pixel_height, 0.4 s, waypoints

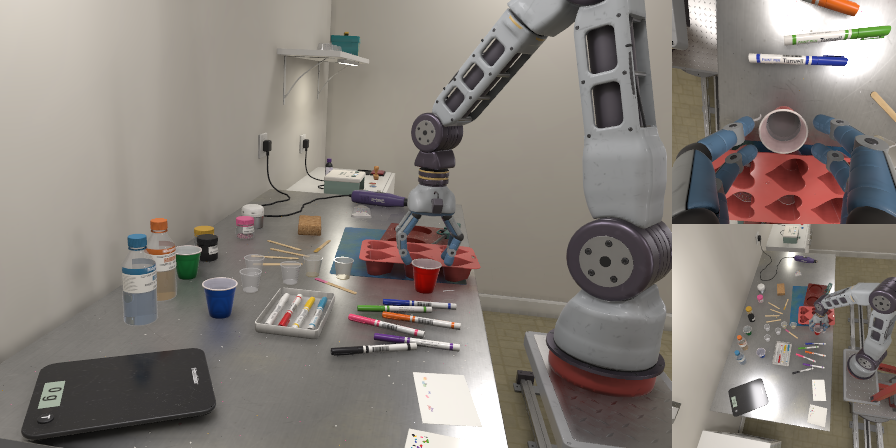R 202 348 1087, 1 100 0, -100 1 1, 64, tips 18 -40 147, 18 40 147, -18 40 147, -18 -40 147. Base. Camera 423, 1 26 97, 100 -5 0

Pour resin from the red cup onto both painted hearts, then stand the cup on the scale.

R425269044500500500499t500500500i500500500m500500500r500500500
